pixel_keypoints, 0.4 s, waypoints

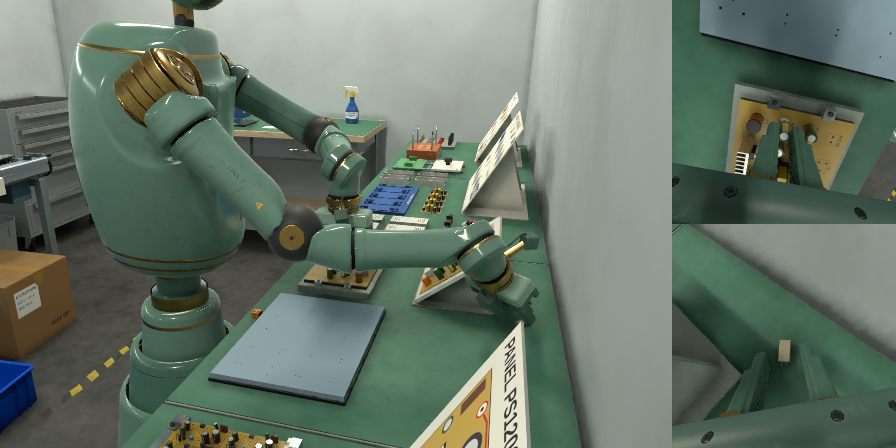R 332 163 993, 52 60 60, 58 27 -77, 34. L 16 86 1137, 1 95 32, -96 -9 27, 12. Base. Camera 1306, 0 -95 -32

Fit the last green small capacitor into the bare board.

R657579500 L506480501501561500513563501 B500500500
